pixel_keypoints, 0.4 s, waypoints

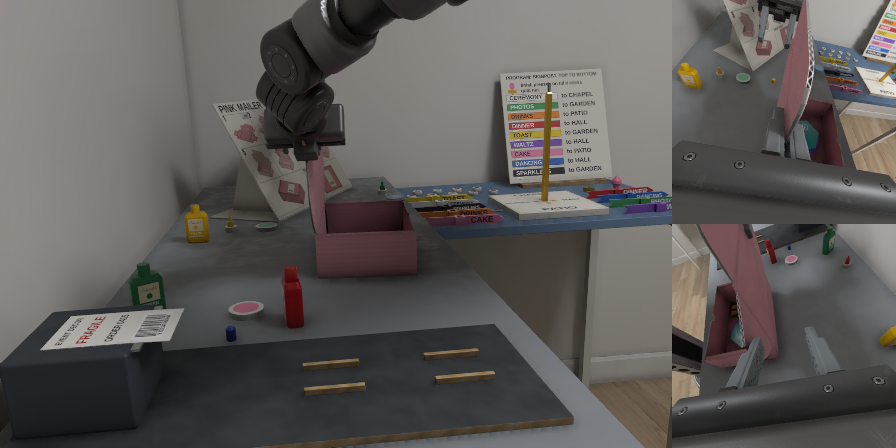R -69 -156 1140, 1 76 -65, -100 5 4, 51. L -38 -120 904, 6 18 98, 100 -5 -5, 3. Base. Camera 305, -5 -97 -25

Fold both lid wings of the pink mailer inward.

R481326491498380491463383491 L467347501480387501469388500 B500500500
